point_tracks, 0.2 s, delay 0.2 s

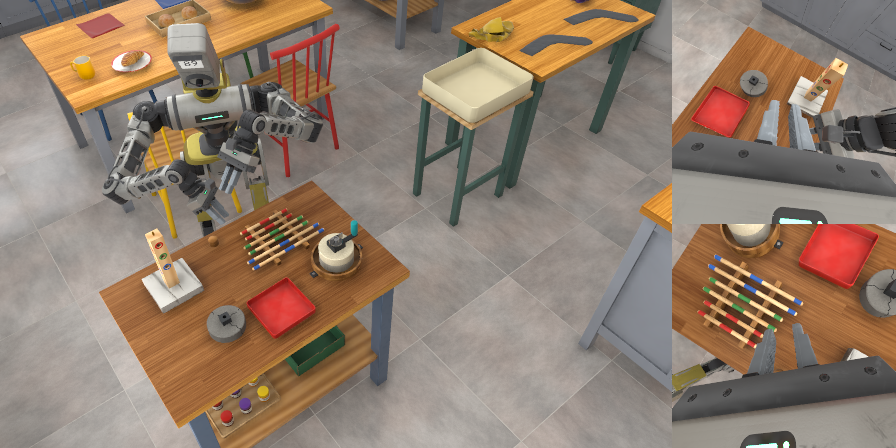R -369 -22 1897, 58 67 47, -20 68 -71, 24. L -323 -106 1714, -40 90 15, -80 -42 42, 14. Base. Camera 2349, -3 -68 -73
0: (196.5, 190.8, 1.841)
1: (224.1, 211.9, 1.913)
2: (219.6, 220.8, 1.882)
10: (240.6, 149.4, 1.695)
11: (221.1, 184.7, 1.721)
12: (229.6, 189.4, 1.707)
base: (0.000, 0.000, 0.000)

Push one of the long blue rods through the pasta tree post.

0: (217.6, 212.7, 1.856)
1: (243.0, 229.6, 1.941)
2: (242.9, 238.3, 1.908)
10: (213.3, 162.9, 1.676)
11: (189.7, 195.9, 1.697)
12: (197.0, 201.5, 1.681)
